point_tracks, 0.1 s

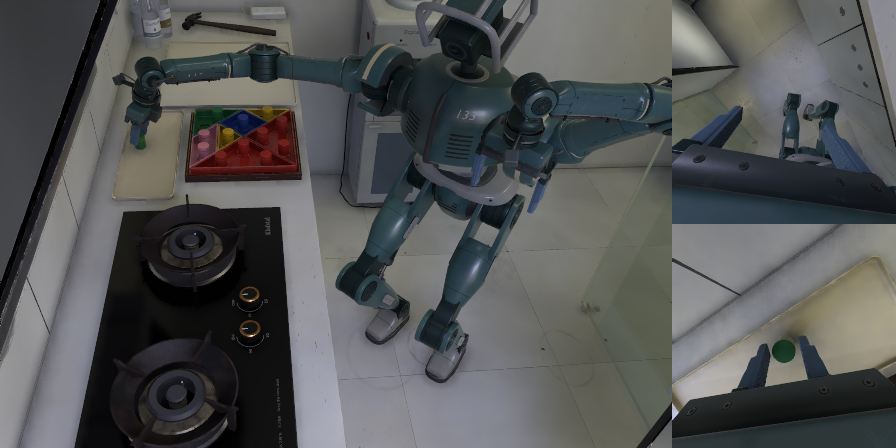R -534 -240 1674, -35 65 68, 22 -65 73, 41. L 319 -61 1177, -6 74 67, -78 -45 43, 110. Base. Camera 1021, 6 -74 -67
0: (143.7, 99.5, 1.592)
1: (132.4, 140.4, 1.651)
2: (142.7, 128.2, 1.696)
10: (519.1, 138.5, 1.096)
11: (472.7, 176.5, 1.204)
12: (534.2, 205.8, 1.149)
base: (0.000, 0.000, 0.000)

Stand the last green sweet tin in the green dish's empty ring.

0: (143.9, 99.7, 1.592)
1: (133.9, 139.0, 1.657)
2: (141.6, 129.9, 1.690)
